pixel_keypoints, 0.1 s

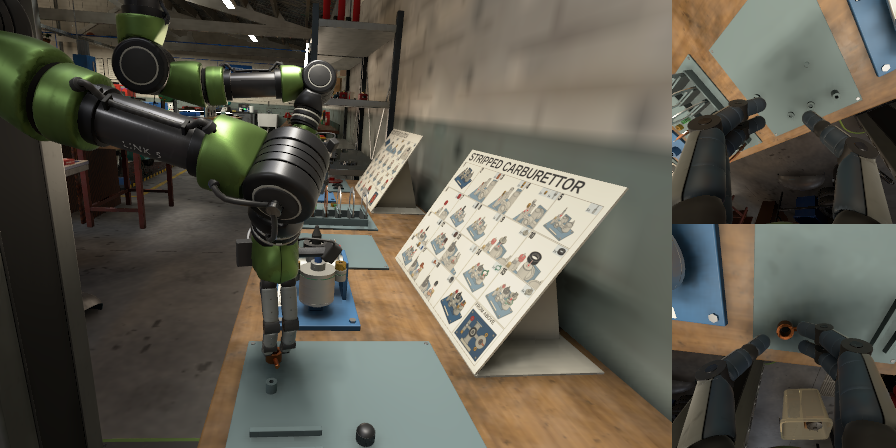R -83 145 521, -5 96 29, 32 29 -90, 30, tips 0 -24 146, 12 23 147, -12 23 147. L -60 -75 893, 8 88 46, -58 42 -70, 40, tips 0 29 146, 12 -28 146, -12 -28 146. Base. Camera 331, 6 -96 -28

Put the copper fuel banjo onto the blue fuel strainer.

R438539502434649506441682498t500500500i500500500m500500500 L467373500463458497482442503t500500500i500500500m500500500 B500500500
